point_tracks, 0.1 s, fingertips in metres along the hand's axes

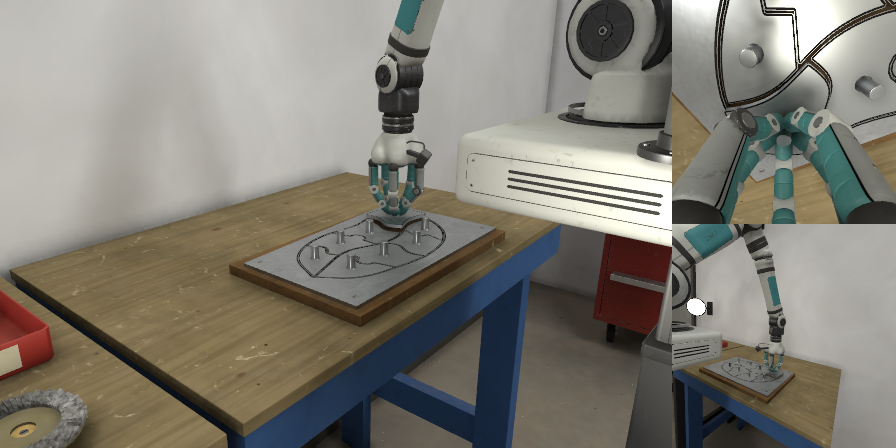R 118 -34 1103, 1 94 33, -85 -16 50, 9, tips 0 -12 147, 12 -4 147, 7 10 147, -8 10 147, -12 -4 148. Base. Camera 380, -1 -95 -32
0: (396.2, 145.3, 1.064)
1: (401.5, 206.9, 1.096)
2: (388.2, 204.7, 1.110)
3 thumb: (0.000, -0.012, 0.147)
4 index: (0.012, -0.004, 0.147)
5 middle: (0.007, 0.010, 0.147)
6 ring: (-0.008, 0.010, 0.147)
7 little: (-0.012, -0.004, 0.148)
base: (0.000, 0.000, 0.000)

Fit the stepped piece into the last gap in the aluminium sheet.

0: (395.9, 146.2, 1.065)
1: (399.2, 207.3, 1.099)
2: (389.9, 205.8, 1.109)
3 thumb: (0.000, -0.004, 0.142)
4 index: (0.000, 0.000, 0.139)
5 middle: (0.000, 0.000, 0.140)
6 ring: (0.000, -0.001, 0.140)
7 little: (0.003, 0.001, 0.139)
